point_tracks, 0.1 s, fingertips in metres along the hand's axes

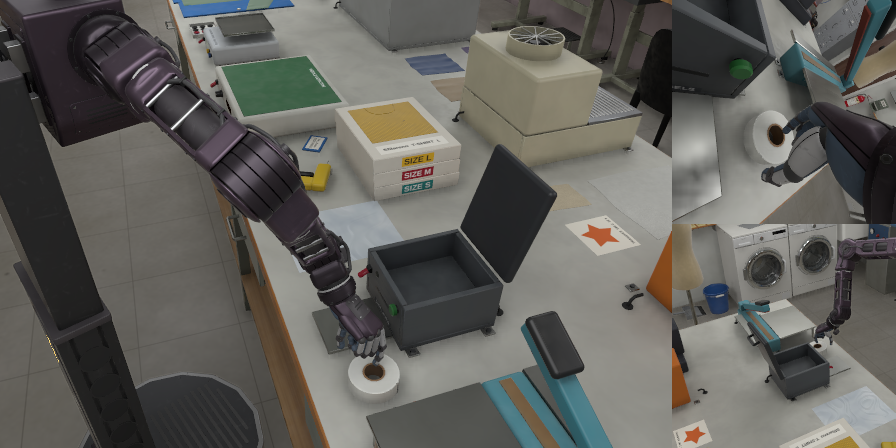R 40 222 1008, -12 85 51, 86 35 -37, 37, tips 12 5 105, 13 73 105, 5 36 62, -8 34 55, -18 33 50. Camera 853, 0 -79 -61
0: (368.2, 296.6, 0.946)
1: (343.7, 343.7, 1.019)
2: (372.6, 357.9, 0.997)
3 thumb: (0.012, 0.005, 0.105)
4 index: (0.013, 0.073, 0.105)
5 middle: (0.005, 0.036, 0.062)
6 ring: (-0.008, 0.034, 0.055)
7 little: (-0.018, 0.033, 0.050)

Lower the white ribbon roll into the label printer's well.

0: (367.3, 303.4, 0.955)
1: (344.2, 350.3, 1.026)
2: (371.0, 363.3, 1.006)
3 thumb: (0.013, 0.010, 0.105)
4 index: (0.013, 0.069, 0.105)
